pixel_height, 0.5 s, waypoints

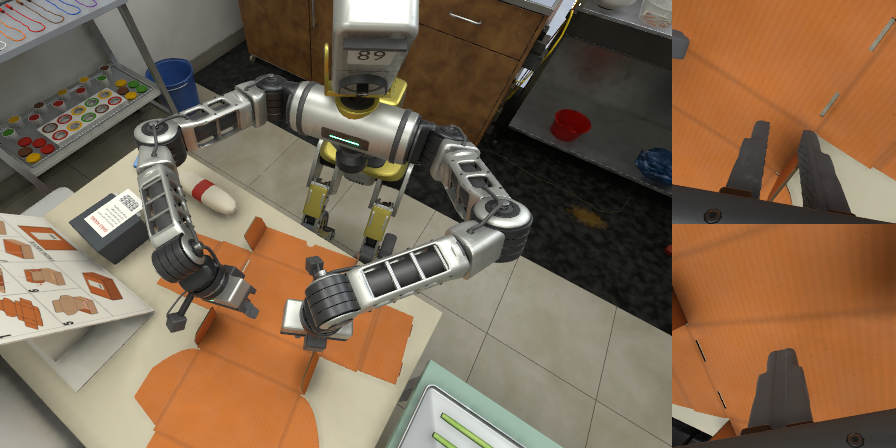R -154 670 184, 40 90 -15, -84 43 32, 0. L -34 633 135, -20 98 1, 98 20 -6, 24. Base. Camera 728, 3 86 51, 100 -3 0

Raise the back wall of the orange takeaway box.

R284307032498500493500 L323304105503458492528 B500500500
